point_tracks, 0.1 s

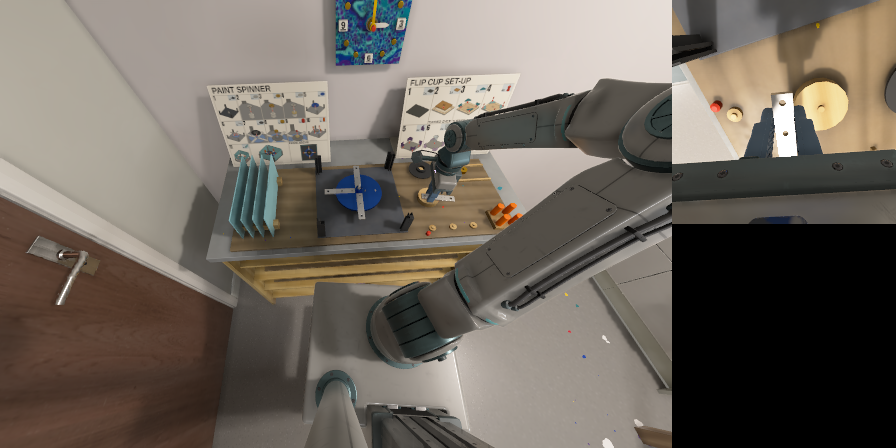R 303 -92 718, 1 51 86, 13 -85 51, 19. Base. Camera 660, 0 -51 -86
0: (445.1, 167.1, 0.615)
1: (430.0, 199.1, 0.708)
2: (429.0, 189.5, 0.728)
base: (0.000, 0.000, 0.000)

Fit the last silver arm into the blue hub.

0: (424.6, 163.4, 0.623)
1: (412.4, 194.6, 0.718)
2: (411.3, 187.0, 0.734)
